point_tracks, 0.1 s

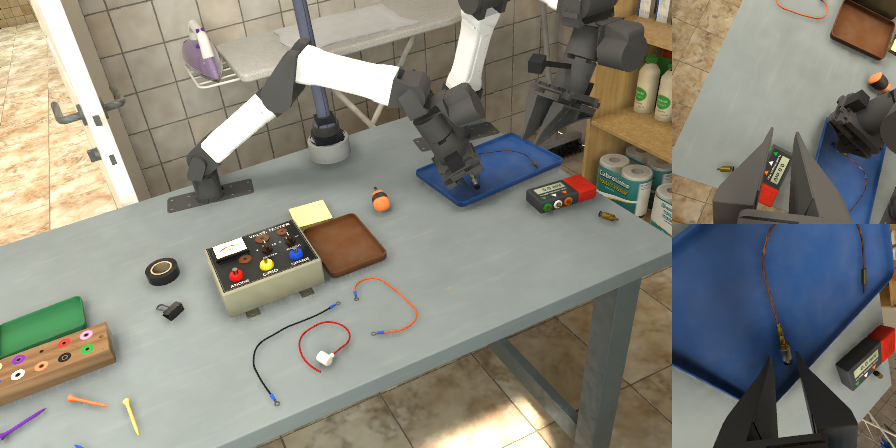R 277 -96 1246, 57 68 46, 82 -48 -31, 27. L 337 -151 1038, -28 90 32, -55 -43 72, 24. Camera 1515, -14 -81 -57
0: (440.7, 133.2, 1.190)
1: (459.3, 182.2, 1.253)
2: (479.4, 170.7, 1.239)
10: (559.2, 66.3, 0.999)
11: (521.2, 131.2, 1.054)
12: (541.5, 139.6, 1.022)

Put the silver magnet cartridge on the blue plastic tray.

0: (435.7, 127.0, 1.180)
1: (455.0, 176.9, 1.242)
2: (475.2, 165.2, 1.228)
10: (559.1, 66.4, 0.999)
11: (521.1, 131.2, 1.054)
12: (541.4, 139.6, 1.022)
